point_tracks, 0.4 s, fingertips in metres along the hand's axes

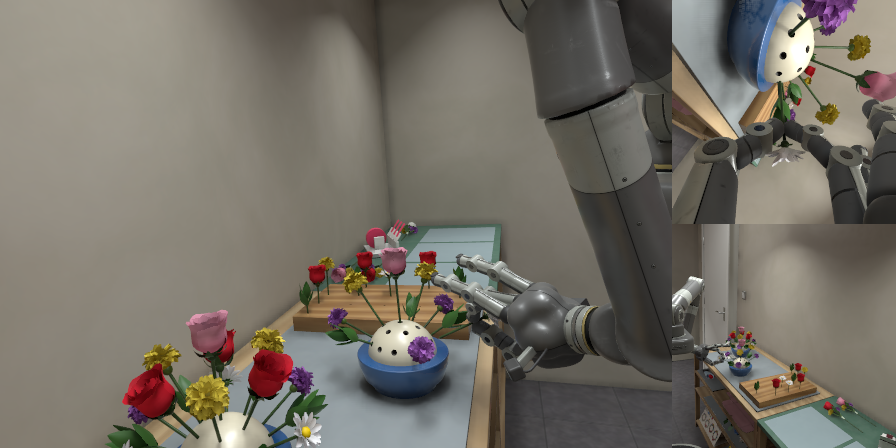R 231 156 746, -44 13 89, -46 -88 -10, 0, tips 0 -12 175, 30 95 176, 0 9 177, -30 95 176. Base. Camera 426, -9 -98 -16
0: (541.8, 325.5, 0.639)
1: (482.0, 326.0, 0.747)
2: (476.6, 315.3, 0.745)
3 thumb: (0.000, -0.012, 0.175)
4 index: (0.030, 0.095, 0.176)
5 middle: (0.000, 0.009, 0.177)
6 ring: (-0.030, 0.095, 0.176)
base: (0.000, 0.000, 0.000)

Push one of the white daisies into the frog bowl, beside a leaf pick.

0: (536.5, 326.8, 0.644)
1: (477.9, 327.7, 0.751)
2: (472.4, 317.0, 0.750)
3 thumb: (0.000, 0.001, 0.169)
4 index: (0.030, 0.094, 0.177)
5 middle: (0.000, -0.011, 0.167)
